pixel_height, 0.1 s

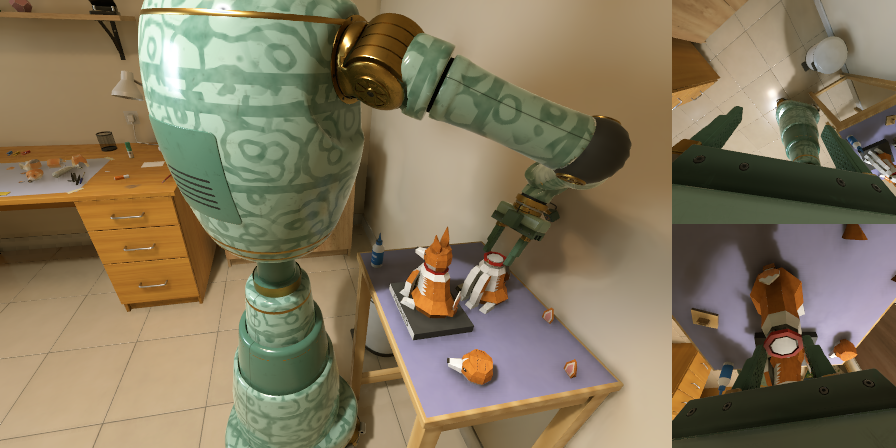R 416 467 627, -34 93 -17, 44 0 -90, 51. L -73 241 1144, 0 100 0, 81 0 -58, 110. Base. Camera 606, 1 53 85, 100 -3 0

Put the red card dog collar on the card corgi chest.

R496256131500500500499 L312108365 B500500500
